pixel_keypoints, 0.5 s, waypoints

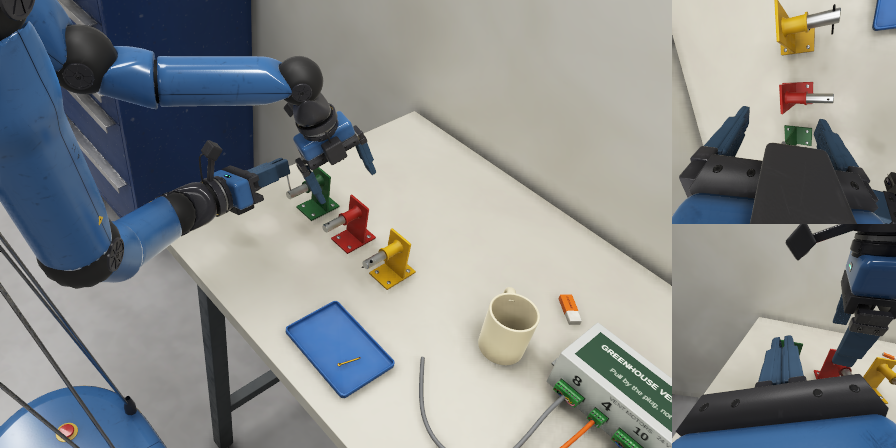R -102 -104 1231, 77 -40 50, 62 25 -75, 5. L 15 -78 1199, 32 65 68, -86 50 -7, 94. Base. Camera 900, 7 -72 -69

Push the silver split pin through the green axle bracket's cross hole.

R390455502441418500448421503 L485359500 B500500500
